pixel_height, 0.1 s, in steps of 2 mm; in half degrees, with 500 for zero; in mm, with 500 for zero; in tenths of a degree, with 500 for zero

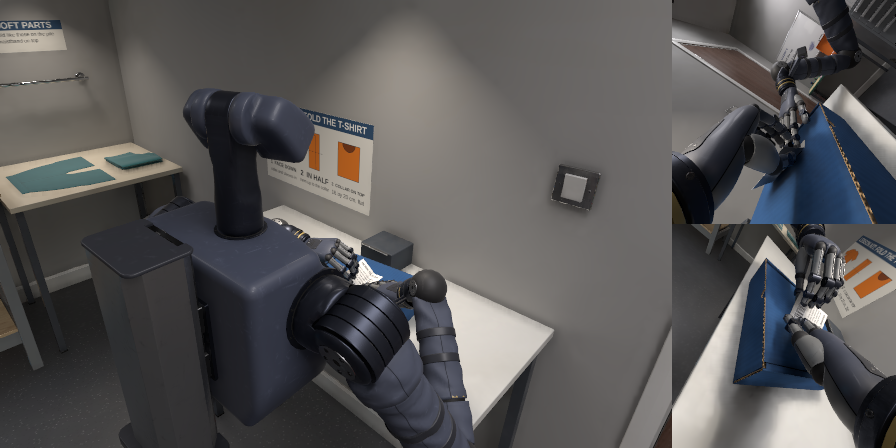R 128 681 860, 3 98 19, -52 -15 84, 31, tips 55 104 74, 27 144 96, 4 155 100, -18 145 98, -40 122 86. L 34 618 944, 69 70 -16, -51 63 59, 19, tips 15 -29 125, 21 -63 126, 4 -63 125, -12 -64 122, -27 -66 109. Base. Camera 1549, 1 44 90, 100 -1 0

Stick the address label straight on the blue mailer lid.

R385321433499500500499t500500500i500499501m500498502r500500500 L345278465t500500500i499500500m500501501r500500500l500500500 B500500500
